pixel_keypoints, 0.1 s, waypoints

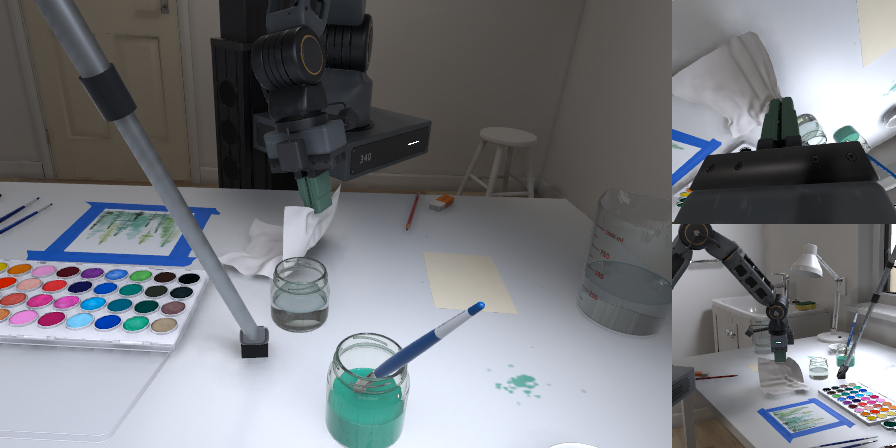R -25 -31 674, 18 93 31, 88 -1 -48, 2. Camera 358, 5 -90 -43

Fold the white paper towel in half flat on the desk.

R497356500494482513511484515
